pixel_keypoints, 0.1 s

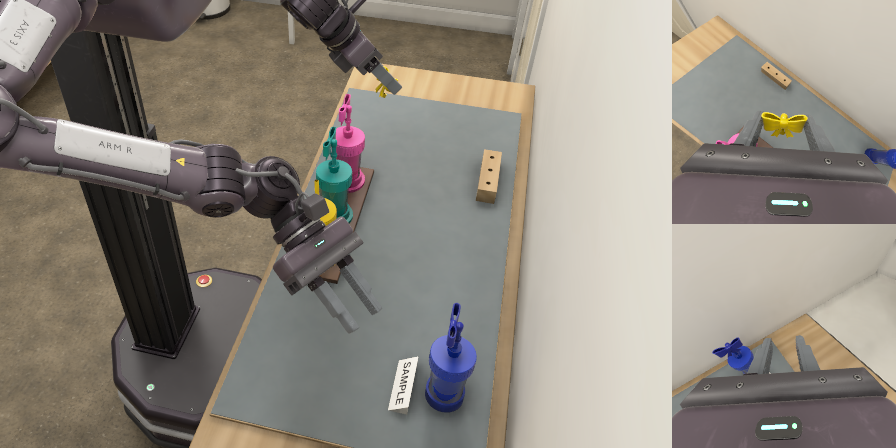R 33 119 901, 59 81 -5, -71 49 -49, 33. L 93 -266 1247, 63 47 62, 31 58 -76, 58. Base. Camera 1823, 1 -71 -71

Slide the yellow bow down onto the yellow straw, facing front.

R471523500 L484245492536318484529289482 B500500500
